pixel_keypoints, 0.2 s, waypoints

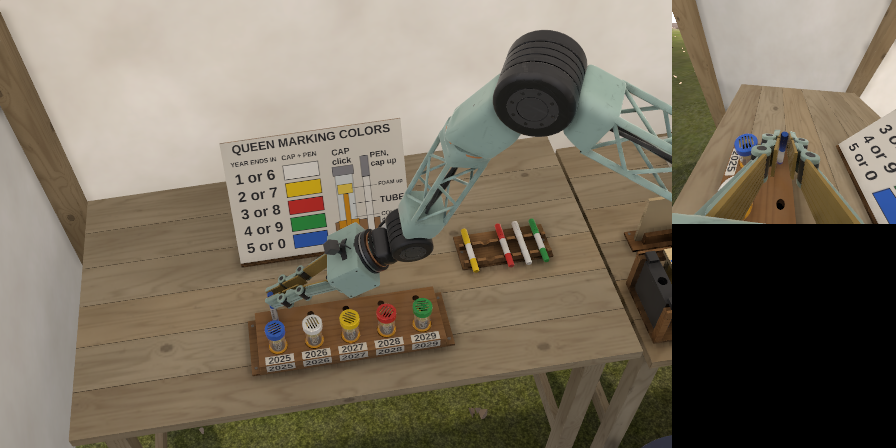R -124 154 1714, -79 39 46, -1 -77 64, 13. Base. Camera 1540, -6 -63 -77

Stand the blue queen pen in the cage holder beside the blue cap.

R485574500441617498442592502 B500500500
